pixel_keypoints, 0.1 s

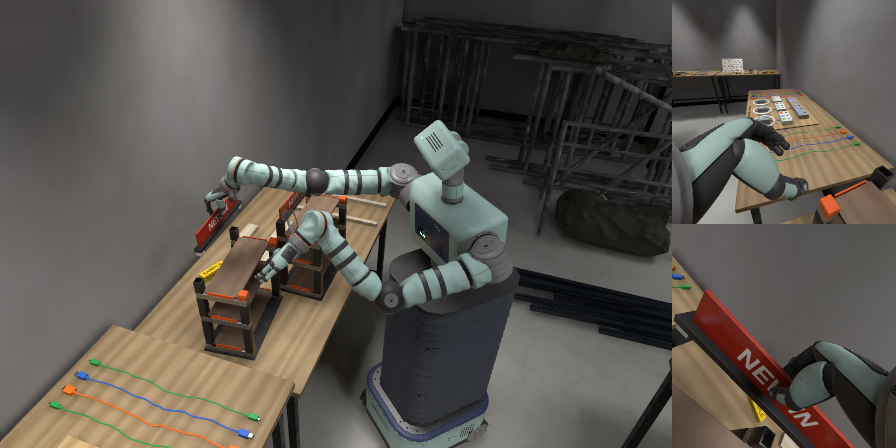R -386 -25 1614, -2 81 58, -97 -16 19, 1, tips 13 31 104, 17 45 105, 4 45 105. L -206 131 1396, -70 47 53, 22 -57 79, 43, tips 13 -11 104, 17 -67 105, 4 -68 105. Base. Camera 1336, 1 -81 -59

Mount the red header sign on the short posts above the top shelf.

R376439501383487501380486500t501514495i500491496m500496498 L454539501431555503422579499t500500500i500500500m500500500 B516535501
